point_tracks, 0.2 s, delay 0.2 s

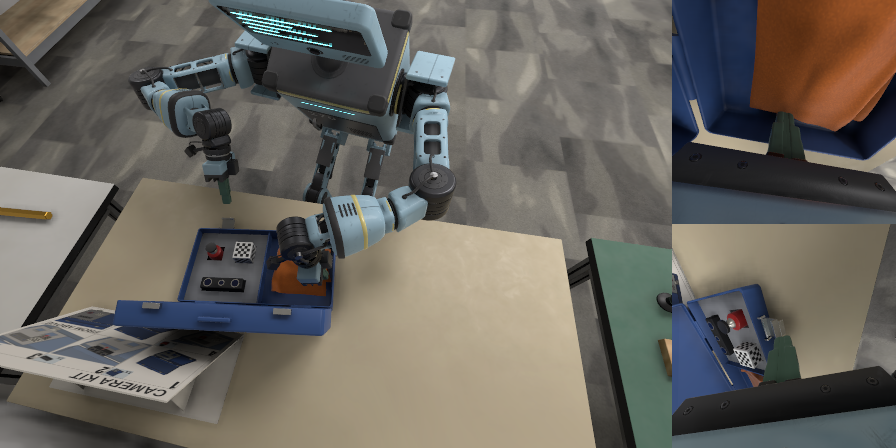R -310 -71 907, 0 87 50, 6 -50 87, 0. L -33 133 835, 25 49 83, 6 -87 49, 0. Base. Camera 823, -3 -49 -87
0: (217.9, 156.9, 0.847)
1: (224.5, 199.5, 0.898)
2: (226.9, 196.5, 0.915)
10: (307.7, 255.1, 0.735)
11: (322.8, 270.2, 0.840)
12: (322.2, 277.4, 0.830)
base: (0.000, 0.000, 0.000)

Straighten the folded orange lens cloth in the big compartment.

0: (217.9, 156.9, 0.847)
1: (224.5, 199.5, 0.898)
2: (227.0, 196.5, 0.915)
10: (302.0, 253.6, 0.752)
11: (323.8, 268.0, 0.852)
12: (323.2, 275.1, 0.842)
